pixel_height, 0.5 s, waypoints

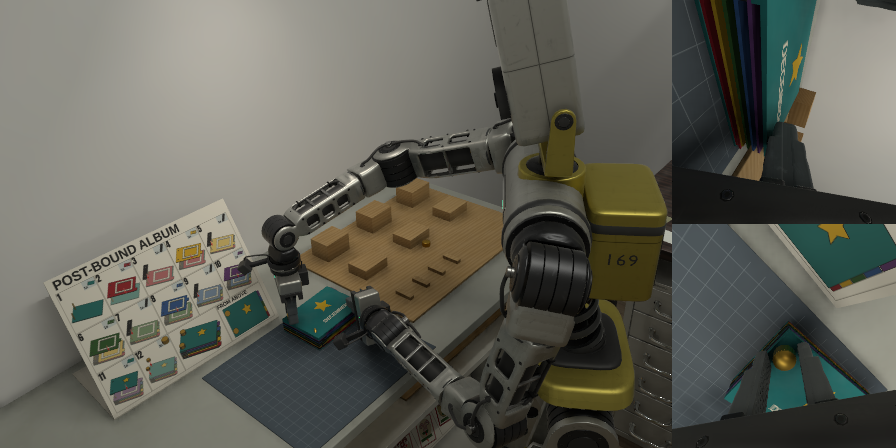R -172 920 1172, 0 100 0, -24 0 97, 28. L -40 926 1206, -37 28 89, -11 -96 26, 0. Base. Camera 973, -4 51 86, 100 8 0

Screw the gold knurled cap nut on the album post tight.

R291312052500500500479 L351302044499500500500 B500500500
